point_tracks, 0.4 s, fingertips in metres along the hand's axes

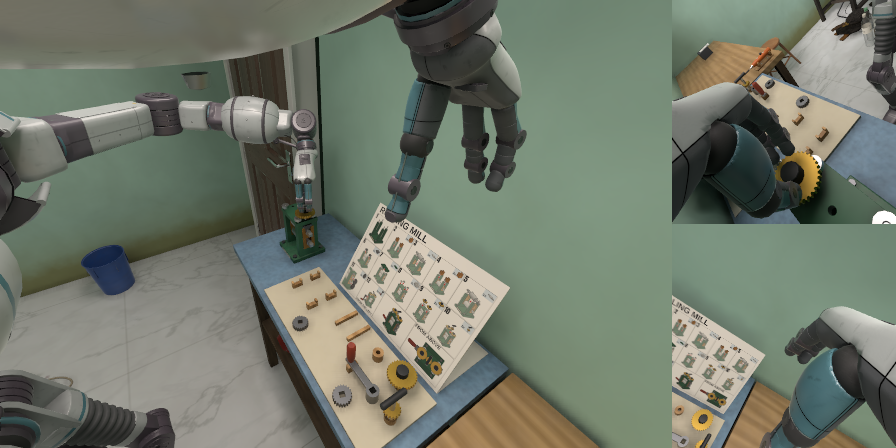R 122 -41 337, 1 83 55, 83 -32 45, 119, tips 21 -14 152, 30 130 154, 6 130 155. L -104 -70 998, 2 85 53, -14 -52 84, 33, tips 22 -31 153, 33 -85 155, 9 -84 154. Camera 721, -1 -83 -56
0: (469.5, 66.7, 0.270)
1: (398.6, 204.7, 0.305)
2: (482.2, 171.9, 0.369)
3 thumb: (0.021, -0.014, 0.152)
4 index: (0.030, 0.130, 0.154)
5 middle: (0.006, 0.130, 0.155)
10: (300.8, 167.7, 0.935)
11: (303.3, 198.4, 1.020)
12: (304.2, 205.8, 0.976)
13 thumb: (0.022, -0.031, 0.153)
14 index: (0.033, -0.085, 0.155)
15 middle: (0.009, -0.084, 0.154)

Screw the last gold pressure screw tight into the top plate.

0: (469.4, 66.6, 0.270)
1: (398.4, 204.8, 0.305)
2: (482.2, 172.0, 0.368)
10: (310.1, 171.9, 0.867)
11: (310.9, 204.4, 0.952)
12: (314.8, 212.5, 0.908)
13 thumb: (0.022, -0.031, 0.154)
15 middle: (0.009, -0.085, 0.154)
